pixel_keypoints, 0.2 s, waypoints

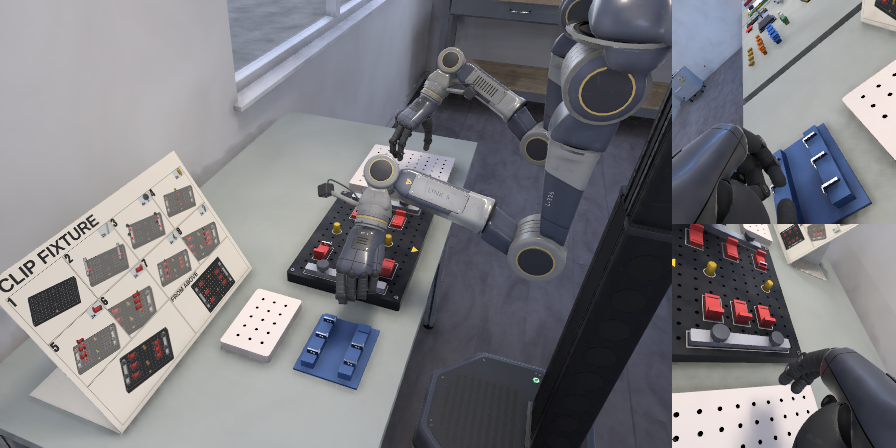R 202 -194 1303, -1 81 59, -85 30 -43, 80, tips 15 -1 124, 24 94 125, 6 94 125, -10 40 66, -21 39 59. L 23 138 918, -6 88 46, 32 -42 85, 4, tips 18 -33 106, 18 -61 108, 6 -43 74, -10 -40 66, -22 -39 60. Base. Camera 709, 1 -81 -59

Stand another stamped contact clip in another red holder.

R580325500590382501559397499t500500500i500500500m500500500r500500500l500500500 L523554455519630463515644457t500500500i500501500m500500500r500500500l500500500 B500500500
